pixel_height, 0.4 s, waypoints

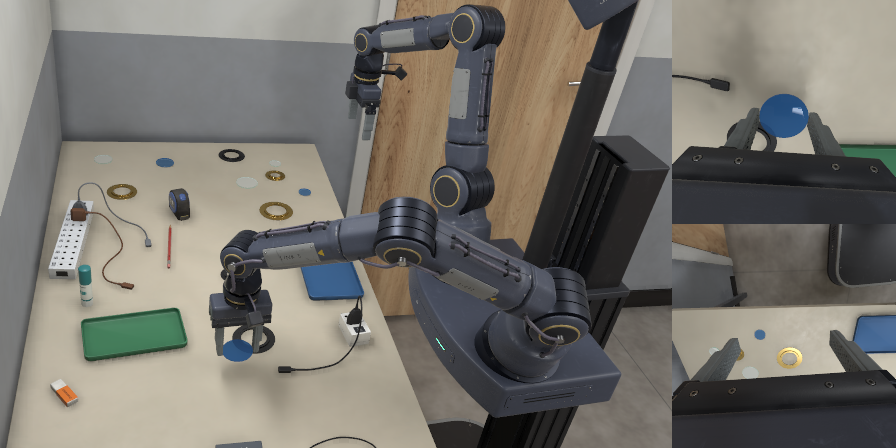R 162 805 1699, 0 100 0, 27 0 -96, 110. L -66 998 1052, 0 100 0, -96 0 -28, 59. Base. Camera 1058, 7 55 83, 99 -13 0

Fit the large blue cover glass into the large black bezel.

R358124253500500500500 L253322054501500500496 B500499500
